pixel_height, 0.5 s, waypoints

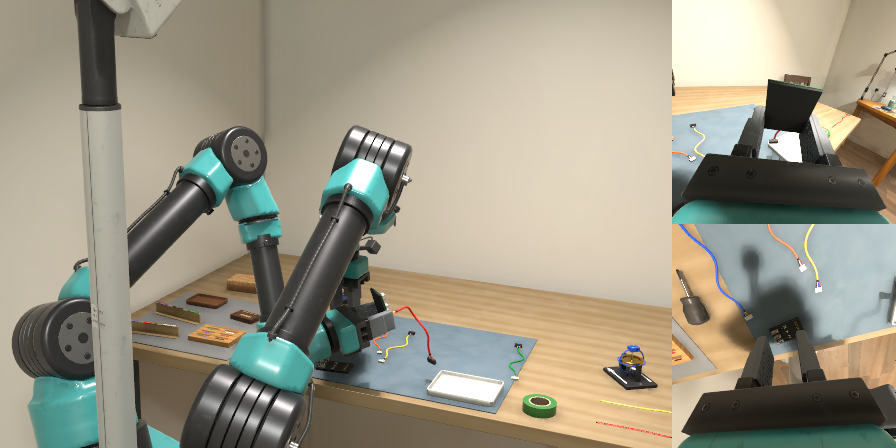R 27 613 1710, 7 99 7, 87 -3 -50, 31. L 94 585 1568, 90 -23 38, 39 0 -92, 44. Camera 739, 0 25 97, 100 -1 0

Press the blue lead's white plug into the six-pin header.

R321329048491471507500 L380315153500500500490
